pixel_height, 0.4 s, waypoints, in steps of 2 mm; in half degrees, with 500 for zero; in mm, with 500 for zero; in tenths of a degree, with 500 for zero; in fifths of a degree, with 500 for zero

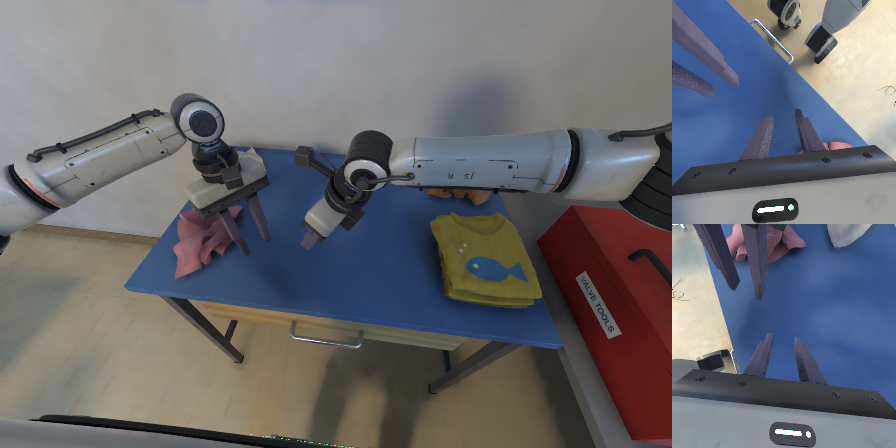R -48 432 347, -35 90 24, 56 0 83, 39. L -173 434 332, 12 99 -12, -72 0 -70, 40. Base. Head 6 49. Camera 1318, 0 75 66, 100 0 0

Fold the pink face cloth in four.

R312235442500500500500 L254241441500500500500 B545504601 E499500
